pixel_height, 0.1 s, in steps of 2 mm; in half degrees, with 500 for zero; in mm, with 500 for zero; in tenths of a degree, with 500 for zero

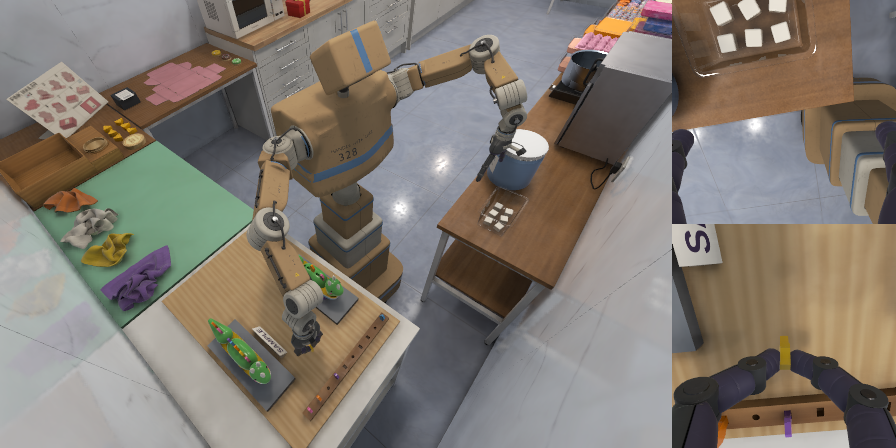R -146 1024 319, 0 100 0, 75 0 66, 1, tips 0 -9 145, 0 9 146. L 528 873 918, 0 100 0, -75 0 -66, 126, tips 0 75 146, 0 -74 147. Base. Camera 1915, -5 79 61, 100 7 0

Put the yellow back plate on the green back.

R310337452500500500499t500514493i500477488 L489167521 B500500500
